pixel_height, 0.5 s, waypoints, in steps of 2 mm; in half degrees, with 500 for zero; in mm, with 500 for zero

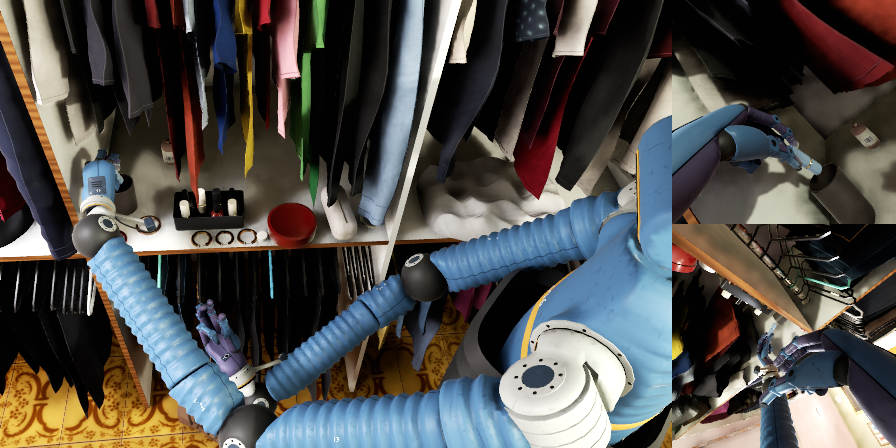R -159 1130 672, -22 -95 23, -67 32 67, 44, tips 14 11 144, 24 71 143, 6 71 142, -9 32 70. L -412 992 932, -16 66 74, 15 75 -64, 13, tips 14 -30 144, 26 -58 143, 5 -57 144, -9 -36 58. Camera 2058, 7 77 64, 100 -9 0

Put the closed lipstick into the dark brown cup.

R214312464500500500499t500500500i500500500m500500500r500500500 L112172532500500500488t501485499i497509496m500511494r500500500
